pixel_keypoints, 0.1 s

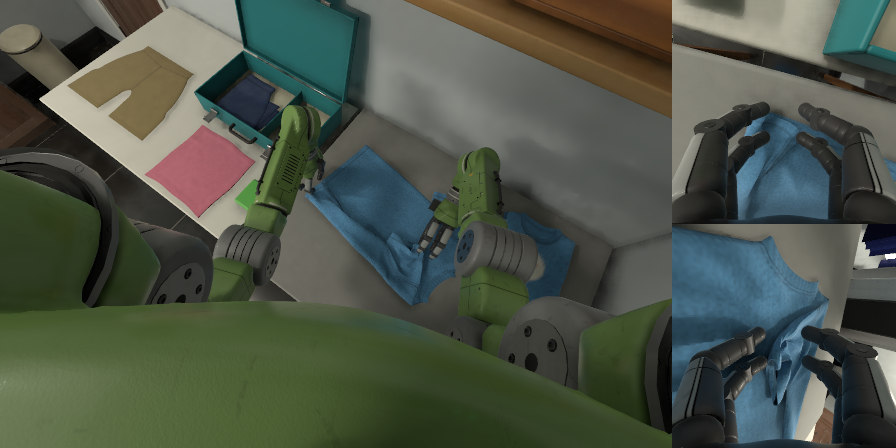R 258 68 772, -37 84 40, -34 28 -90, 36, tips 18 -26 147, 18 26 146, -18 28 146, -18 -28 146. L -78 -133 843, 0 34 94, 39 -86 31, 29, tips 18 22 147, 18 -23 146, -18 -23 147, -18 22 147. Base. Camera 1565, 0 -35 -94

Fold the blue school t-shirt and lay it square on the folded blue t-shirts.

R614476501592525506591537496t500500500i500500500m500499500r500500500 L471400496479422498471445494t500500500i500500500m500501500r500500500 B500500500
